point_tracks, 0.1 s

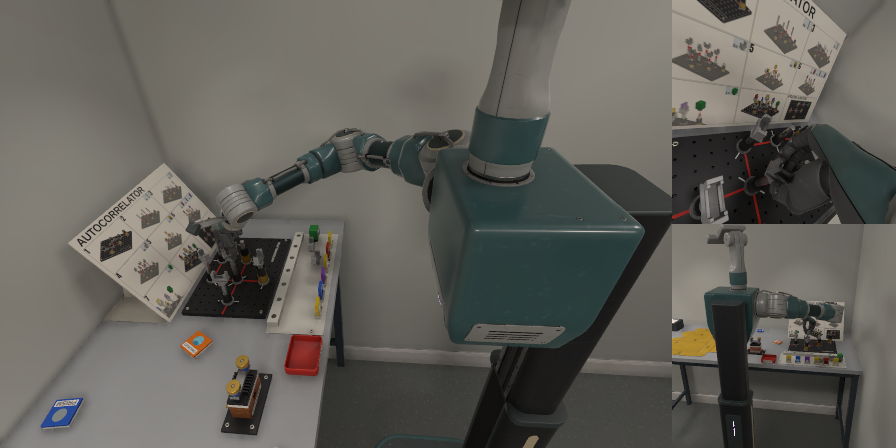R -292 79 934, 5 82 57, -64 -41 65, 17, tips 15 30 124, 23 63 125, 6 62 125, -10 42 56, -22 42 51. Base. Camera 698, -5 -82 -57
0: (218.4, 215.5, 0.866)
1: (232.0, 255.1, 0.922)
2: (226.1, 248.7, 0.946)
3: (0.015, 0.030, 0.124)
4: (0.023, 0.063, 0.125)
5: (0.006, 0.062, 0.125)
6: (-0.010, 0.042, 0.056)
7: (-0.022, 0.042, 0.051)
base: (0.000, 0.000, 0.000)

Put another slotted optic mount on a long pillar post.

0: (218.3, 215.9, 0.866)
1: (230.9, 254.0, 0.928)
2: (227.3, 250.1, 0.942)
3: (0.016, 0.041, 0.122)
4: (0.023, 0.057, 0.124)
5: (0.006, 0.058, 0.123)
6: (-0.010, 0.043, 0.056)
7: (-0.022, 0.042, 0.050)
